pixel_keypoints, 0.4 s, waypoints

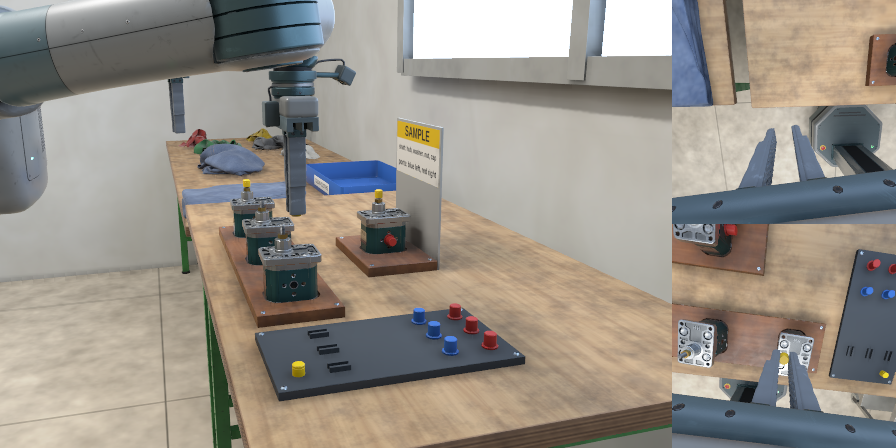R -62 -29 990, 1 97 24, 26 23 -94, 14. L -382 -234 1563, 1 97 25, 38 23 -90, 25. Base. Camera 368, -1 -97 -25

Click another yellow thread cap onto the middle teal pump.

R431331605432435595434438611 L339280500 B500500500
